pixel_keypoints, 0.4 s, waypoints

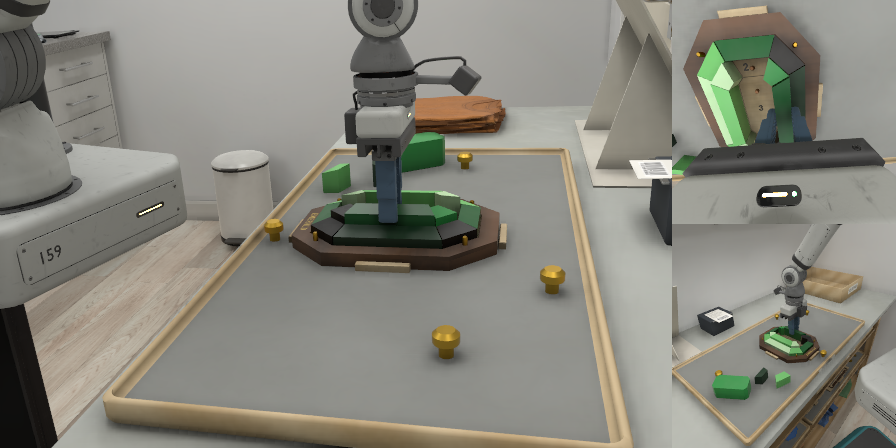R 62 -19 812, 6 94 33, -24 33 -91, 21. Camera 340, -7 -93 -35

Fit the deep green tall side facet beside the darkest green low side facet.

R549325501555476490552484512
